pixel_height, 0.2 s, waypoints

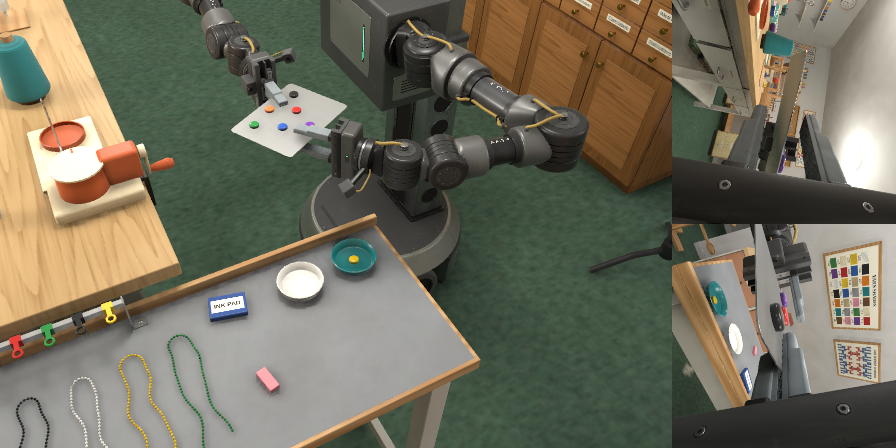R -114 755 1079, 47 0 -88, 0 -100 0, 1. L -68 757 965, -92 1 39, -1 -100 0, 32. Camera 946, 0 72 69, 100 0 0

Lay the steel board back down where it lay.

R281102191499500500499 L300137189500500500468
